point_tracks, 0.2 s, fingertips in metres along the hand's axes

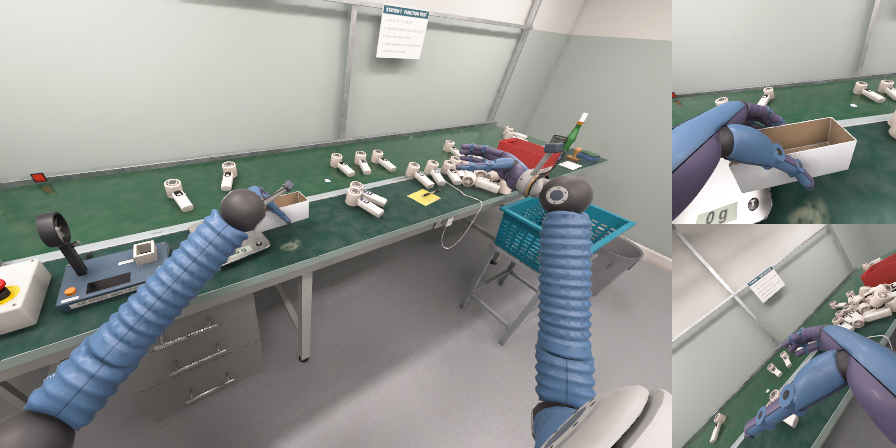R 333 -173 709, -90 -24 36, 44 -52 73, 116, tips 15 -27 139, 23 111 142, 6 111 142, -11 111 137. L -166 -37 776, 35 29 89, 65 61 -45, 73, tips 15 3 143, 23 -85 142, 6 -85 142, -10 -86 138. Camera 1284, 8 -81 -59
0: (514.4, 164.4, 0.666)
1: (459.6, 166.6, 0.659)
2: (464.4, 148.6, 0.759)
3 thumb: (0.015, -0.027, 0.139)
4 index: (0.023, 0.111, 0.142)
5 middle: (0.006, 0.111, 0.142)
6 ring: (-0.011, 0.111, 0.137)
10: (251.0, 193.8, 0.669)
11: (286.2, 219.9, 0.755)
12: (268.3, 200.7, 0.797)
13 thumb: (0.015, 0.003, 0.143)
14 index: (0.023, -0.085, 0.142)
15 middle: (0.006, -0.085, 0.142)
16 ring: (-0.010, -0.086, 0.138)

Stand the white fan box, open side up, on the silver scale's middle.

0: (514.5, 164.3, 0.665)
1: (459.7, 166.5, 0.659)
2: (464.5, 148.5, 0.759)
10: (229.4, 194.5, 0.659)
11: (265.8, 218.6, 0.750)
12: (250.4, 202.7, 0.784)
13 thumb: (0.014, -0.001, 0.144)
14 index: (0.023, -0.080, 0.141)
15 middle: (0.006, -0.082, 0.141)
16 ring: (-0.010, -0.085, 0.137)
